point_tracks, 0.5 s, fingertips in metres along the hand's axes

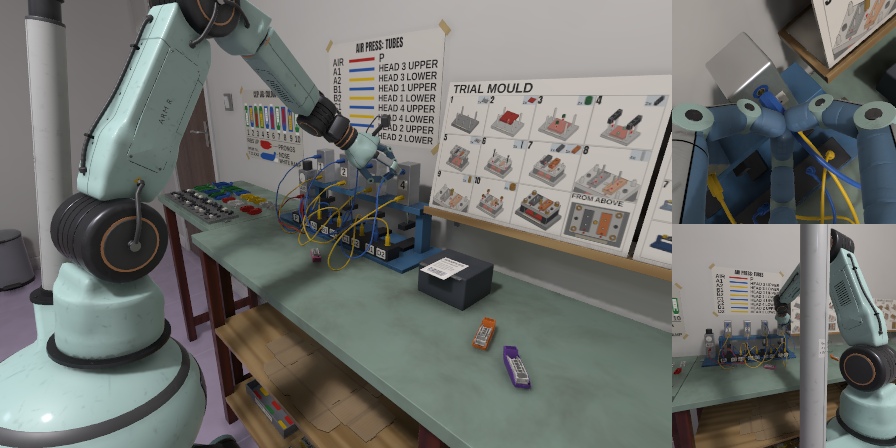R 152 -129 964, 78 49 38, -28 83 -49, 1, tips 0 -7 130, 9 3 132, -8 3 133. Base. Camera 438, -2 -94 -34
0: (358.7, 146.6, 0.918)
1: (395.0, 169.8, 0.970)
2: (393.3, 176.2, 0.959)
3 thumb: (0.000, -0.007, 0.130)
4 index: (0.009, 0.003, 0.132)
5 middle: (-0.008, 0.003, 0.133)
base: (0.000, 0.000, 0.000)

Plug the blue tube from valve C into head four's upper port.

0: (362.7, 146.4, 0.926)
1: (398.4, 169.6, 0.977)
2: (396.9, 175.5, 0.968)
3 thumb: (0.000, -0.003, 0.126)
4 index: (-0.004, -0.003, 0.122)
5 middle: (0.005, -0.003, 0.122)
